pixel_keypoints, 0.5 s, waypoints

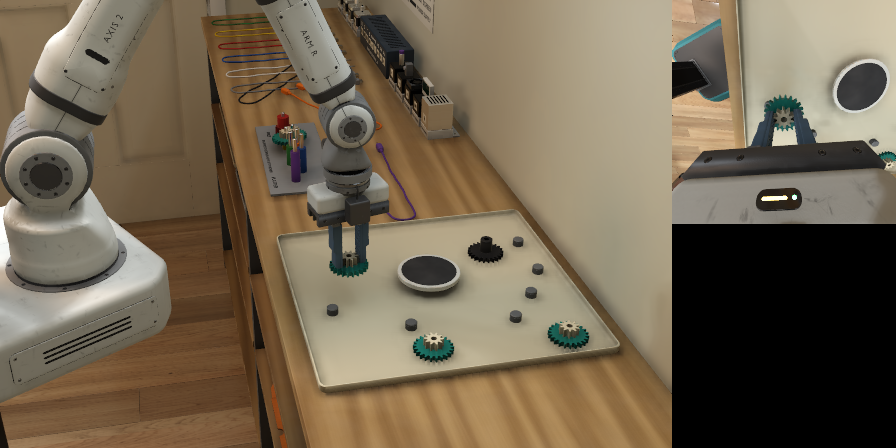R 19 48 1422, 2 87 50, 92 -20 32, 27. Base. Camera 837, -1 -87 -49

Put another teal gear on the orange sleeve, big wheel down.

R488319602479422600500417596 B500500500
